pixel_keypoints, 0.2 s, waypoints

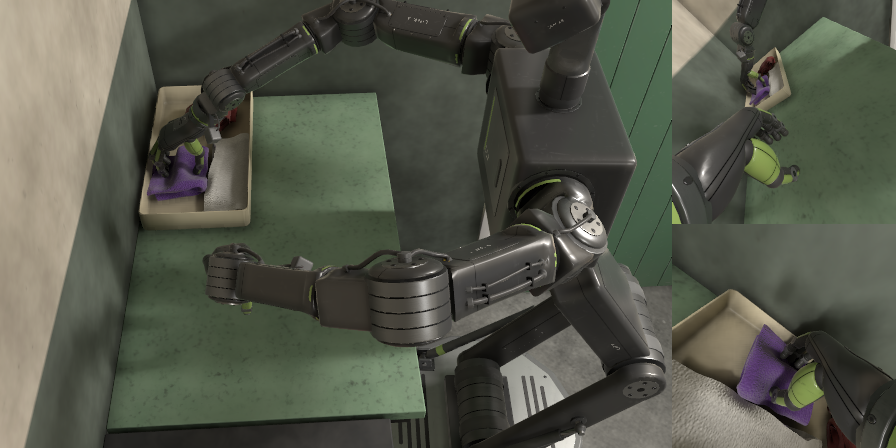R -323 -114 1552, -2 67 75, -100 2 -5, 50, tips 15 19 124, 21 82 125, 4 84 125, -12 81 122, -27 82 109. L -153 112 1232, -2 62 78, 20 77 -60, 50, tips 15 -14 124, 21 -79 125, 4 -79 125, -13 -80 122, -28 -82 109. Base. Camera 1959, 0 -68 -74

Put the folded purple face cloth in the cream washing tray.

R339353500362417500332418501t500499501i500498500m500497500r500496500l500497500 L401535500411627499405571501t500500500i500499500l500500500 B500500500
